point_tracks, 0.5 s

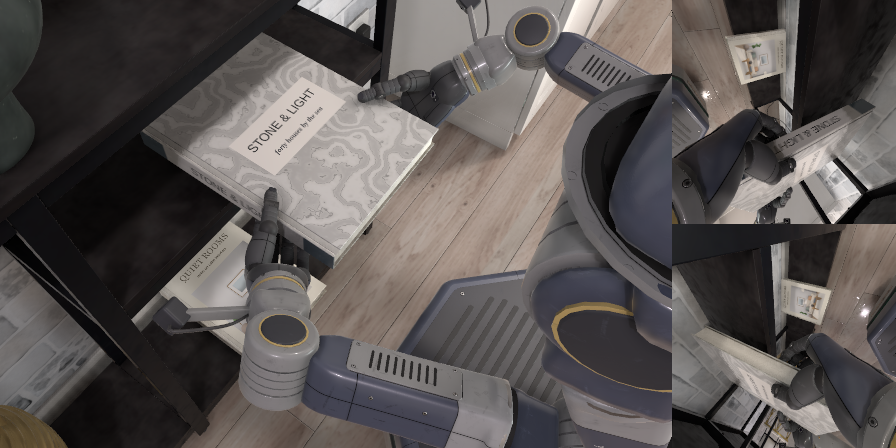R 38 -164 783, -93 21 -30, -19 41 89, 27, tips 15 27 124, 23 70 126, 4 68 126, -12 66 122, -28 62 109. L -82 -23 692, 3 -91 42, 20 -40 -89, 27, tips 15 -29 124, 20 -72 125, 4 -70 126, -12 -67 122, -27 -64 109. Camera 1189, 0 -54 -84
0: (438.2, 92.4, 0.819)
1: (366.4, 94.3, 0.762)
2: (358.4, 114.8, 0.804)
3: (0.015, 0.027, 0.124)
4: (0.023, 0.070, 0.126)
5: (0.004, 0.068, 0.126)
6: (-0.012, 0.066, 0.122)
7: (-0.028, 0.062, 0.109)
10: (259.5, 299.1, 0.642)
11: (270.2, 196.0, 0.671)
12: (266.6, 212.6, 0.713)
13: (0.015, -0.029, 0.124)
14: (0.020, -0.072, 0.125)
15: (0.004, -0.070, 0.126)
16: (-0.012, -0.067, 0.122)
17: (-0.027, -0.064, 0.109)

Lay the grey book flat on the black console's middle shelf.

0: (412.9, 90.5, 0.846)
1: (339.5, 97.1, 0.799)
2: (336.2, 111.2, 0.828)
3: (0.007, 0.060, 0.110)
4: (0.021, 0.046, 0.118)
5: (0.004, 0.054, 0.122)
6: (-0.012, 0.062, 0.121)
10: (236.6, 286.6, 0.670)
11: (246.4, 192.1, 0.710)
12: (246.3, 204.1, 0.738)
13: (0.007, -0.060, 0.110)
14: (0.020, -0.047, 0.117)
15: (0.005, -0.056, 0.121)
16: (-0.012, -0.062, 0.120)
17: (-0.027, -0.063, 0.109)
